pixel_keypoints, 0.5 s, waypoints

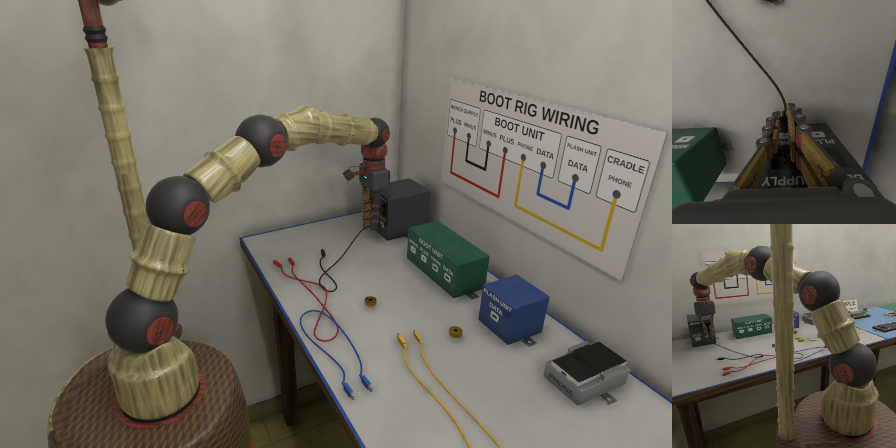R 110 -5 1439, 1 89 45, -42 -40 81, 10. Base. Camera 1529, -2 -89 -45

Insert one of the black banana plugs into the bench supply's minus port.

R538440501538497504536493499 B500500500
